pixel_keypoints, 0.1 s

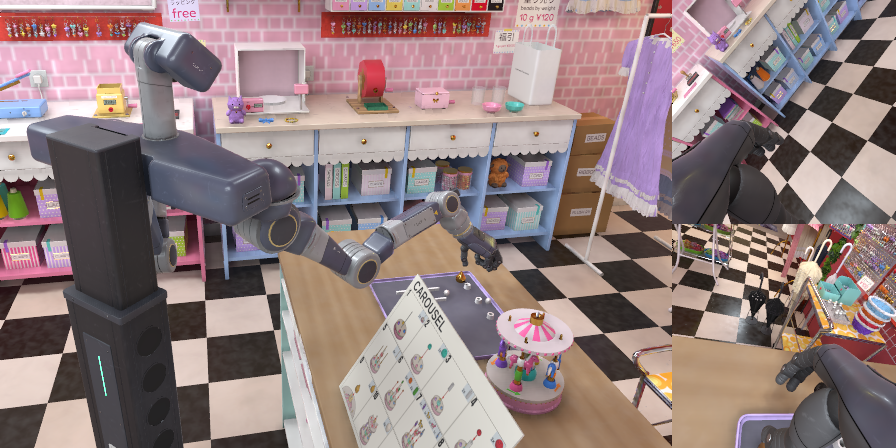R 388 109 1608, 3 75 66, 98 11 -17, 48, tips 15 15 125, 24 78 126, 6 78 125, -10 40 66, -22 39 60. L -455 -78 1731, -3 90 44, -16 43 -89, 96, tips 15 12 123, 21 -106 124, 4 -106 125, -13 -107 122, -28 -104 102. Base. Camera 858, 3 -90 -44

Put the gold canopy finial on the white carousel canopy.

R639501506621553497643557499t500506498i499497499m500497499r500500500l500500500 L342402500 B500500500
